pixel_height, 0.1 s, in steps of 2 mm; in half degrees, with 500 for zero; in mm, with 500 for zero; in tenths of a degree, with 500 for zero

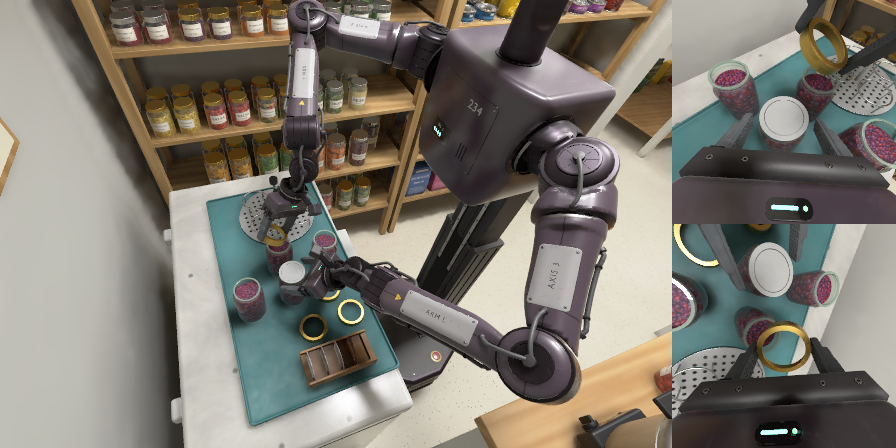R -116 700 542, -37 89 -28, -64 -46 -62, 73. L -53 758 454, -69 63 35, 45 0 89, 88. Base. Camera 1729, 5 77 64, 100 -7 0

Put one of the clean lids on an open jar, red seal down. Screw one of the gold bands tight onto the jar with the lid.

R277239512506495492491 L293276476509500517500 B500500500
